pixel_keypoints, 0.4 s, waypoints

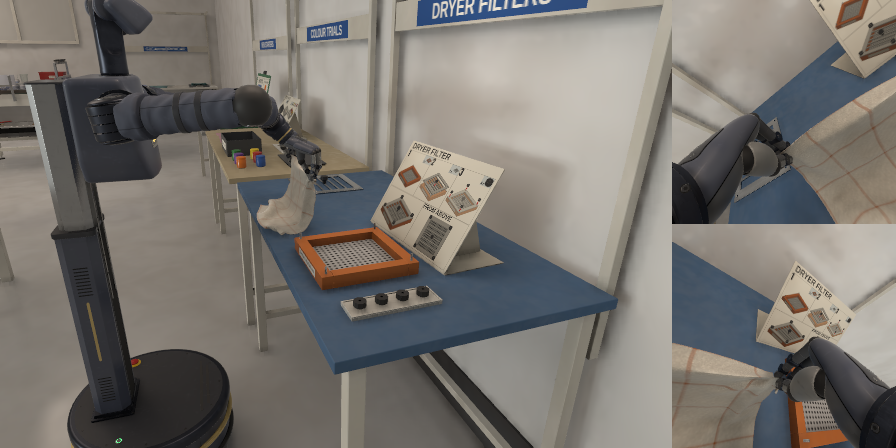R -75 -151 1390, 13 93 34, 99 -12 -6, 0, tips 14 43 124, 22 54 127, 3 43 124, -12 47 122, -28 49 109. L -160 -238 1614, 12 91 39, -94 23 -26, 0, tips 14 -43 124, 22 -50 126, 4 -52 126, -13 -47 122, -28 -48 110. Base. Camera 1388, 0 -93 -36

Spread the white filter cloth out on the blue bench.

R491398531490454530499453530t506531485i498479491m501495497r500501500l500500500 L470377528470426526475424526t505469484i497519491m500509496l500500500 B500500500
